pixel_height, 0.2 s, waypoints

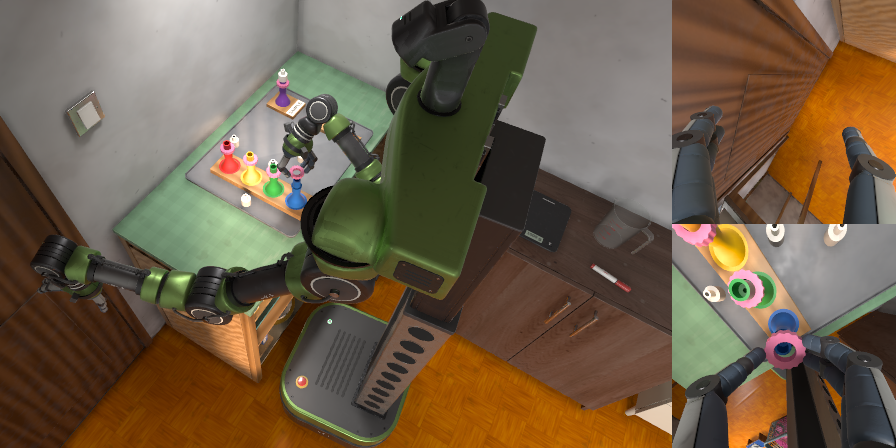R -12 1148 921, 0 100 1, 86 0 51, 40, tips 0 -29 145, 12 28 147, -12 28 147. L -551 1180 497, -47 88 9, 86 48 -17, 126, tips 0 75 145, 12 -74 147, -12 -74 147. Base. Camera 1325, 8 84 54, 100 -9 0

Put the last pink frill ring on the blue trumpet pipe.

R296174166499499499485t500504499i500497499m500496499 L074296145 B500500500
